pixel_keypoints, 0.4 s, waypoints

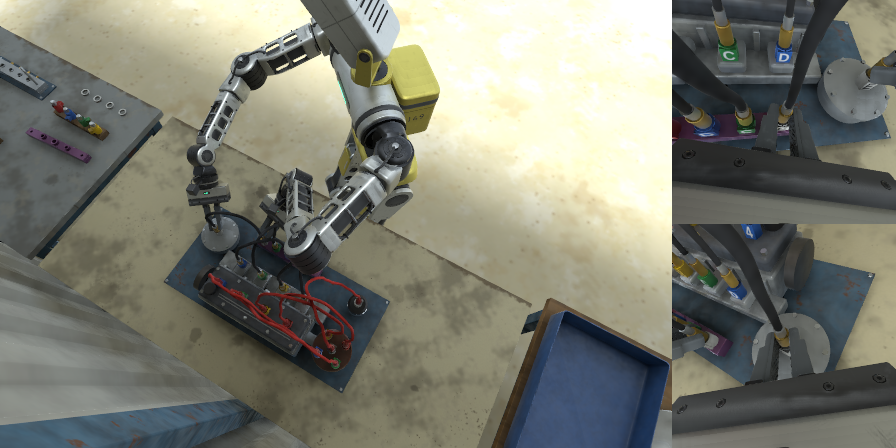R -356 6 1172, 10 94 32, -99 12 -5, 14. L -214 37 1182, -54 74 40, -70 -66 27, 14. Base. Camera 1176, 1 -38 -92

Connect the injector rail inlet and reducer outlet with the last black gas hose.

R372443500387500500372502500 L447471500422509502434524498 B500500500
